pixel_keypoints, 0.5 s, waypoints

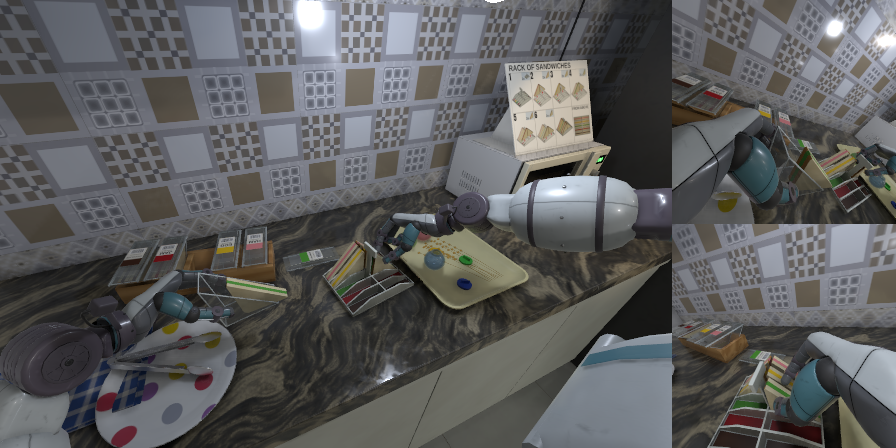R 132 81 755, -58 79 20, -44 -52 73, 11, tips 22 37 152, 23 81 154, 9 56 79. L -236 156 569, 80 25 54, 36 52 -77, 52, tips 21 -22 153, 30 -93 155, 6 -94 154. Base. Head -34 35. Camera 596, 0 -82 -57

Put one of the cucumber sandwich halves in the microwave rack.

R576485496553543490545530501t500492501i499506501m500500510 L322600499388624510387595490t505461489i500526494m501513497 B500500500
